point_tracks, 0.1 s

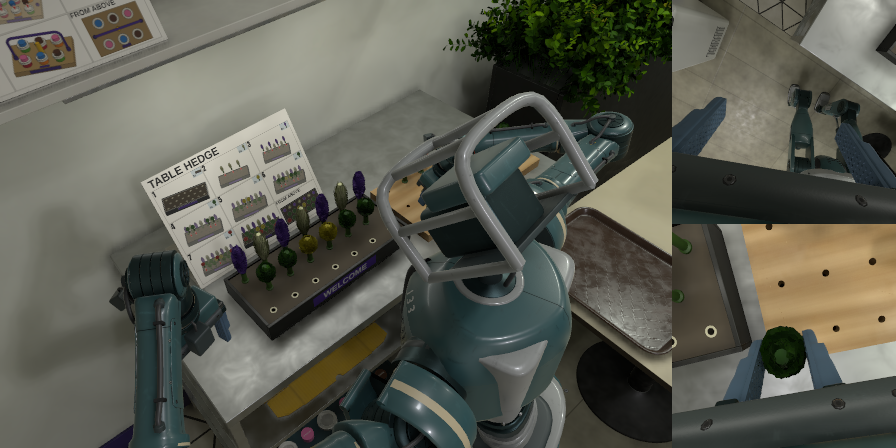R 236 -70 1354, -15 47 87, 78 -48 40, 37. L -210 211 815, 6 70 71, 53 -62 57, 110. Base. Camera 1897, -6 -70 -71
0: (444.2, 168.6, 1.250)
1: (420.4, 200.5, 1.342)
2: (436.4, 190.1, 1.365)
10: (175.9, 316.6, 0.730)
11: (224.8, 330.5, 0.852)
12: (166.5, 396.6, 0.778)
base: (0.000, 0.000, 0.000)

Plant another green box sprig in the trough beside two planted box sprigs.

0: (432.5, 168.6, 1.221)
1: (410.4, 200.4, 1.316)
2: (424.4, 191.5, 1.335)
10: (176.0, 316.7, 0.730)
11: (224.9, 330.5, 0.853)
12: (166.6, 396.6, 0.778)
